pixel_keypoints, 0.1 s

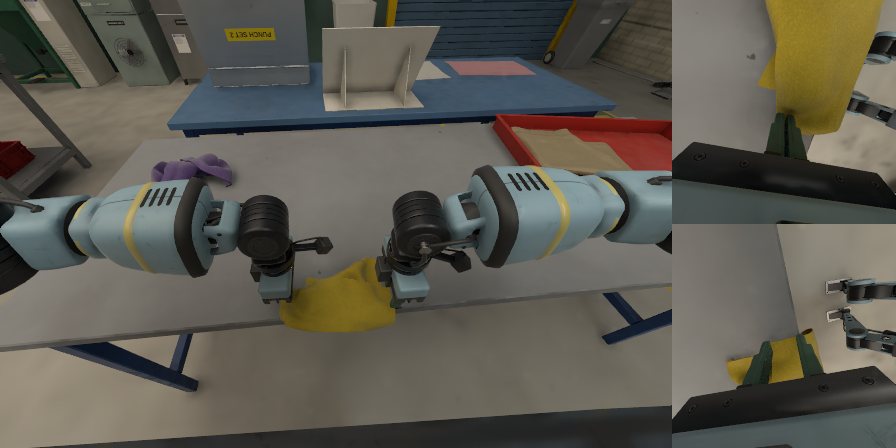R 116 139 489, 0 67 74, 8 74 -67, 34. L -101 143 501, 0 66 75, 6 75 -66, 2. Base. Head -3 48. Camera 482, 0 -67 -74

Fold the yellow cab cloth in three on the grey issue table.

R568554494553586495559622494 L440555504450611499451592507 B500500500
